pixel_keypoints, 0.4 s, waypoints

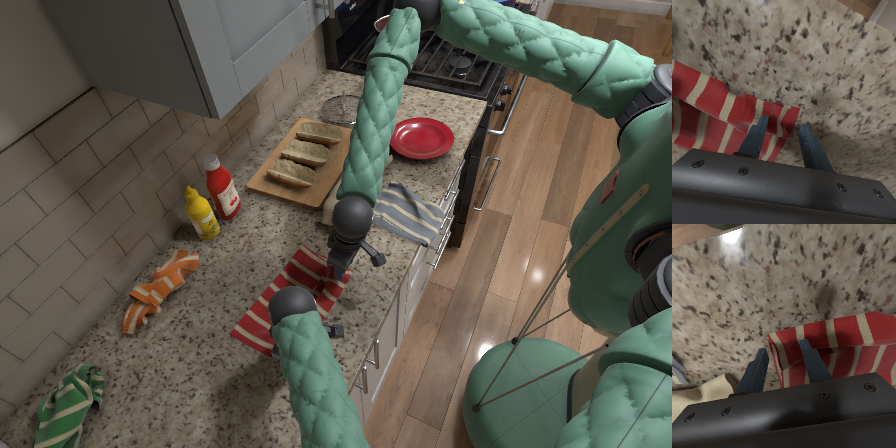R 20 106 1070, -7 58 82, -47 70 -54, 44. L -92 274 941, -7 57 82, -31 77 -57, 44. Base. Camera 1366, -8 -64 -76

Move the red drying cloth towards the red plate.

R501486467507519468495548467 L449629448450689450456646454 B500500500
